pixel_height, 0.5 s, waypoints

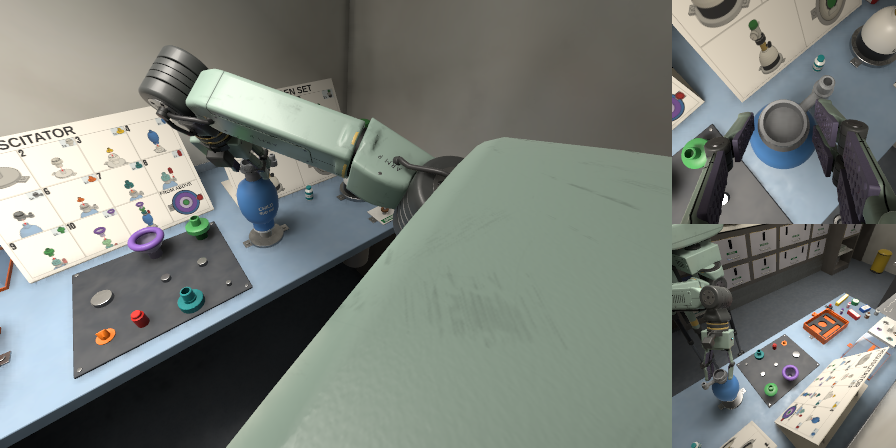R -184 308 528, 7 81 59, 99 1 -12, 56. Base. Camera 515, 0 67 74, 100 0 0

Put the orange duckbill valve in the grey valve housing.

R227166235494491497476 B500500500
